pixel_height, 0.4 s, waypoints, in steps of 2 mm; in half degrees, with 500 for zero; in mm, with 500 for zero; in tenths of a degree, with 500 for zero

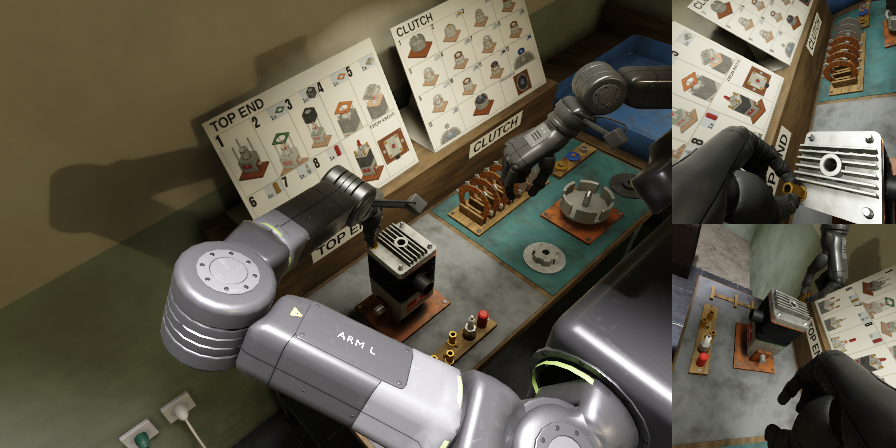R 285 696 714, 0 100 0, -99 0 -16, 13, tips 16 27 124, 16 66 126, 6 44 74, -10 40 66, -21 39 59. L -4 705 639, 0 100 -1, -20 -1 -98, 0, tips 14 -36 124, 20 -57 125, 6 -44 63, -10 -41 57, -22 -41 51. Base. Camera 1787, -7 72 69, 100 10 0

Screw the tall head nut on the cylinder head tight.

R521191545500500500499t500499500i500500500m500500501r500500500l500500500 L372234541500572500501t508477491i500519491m500499499r499499499l500499499 B500500500
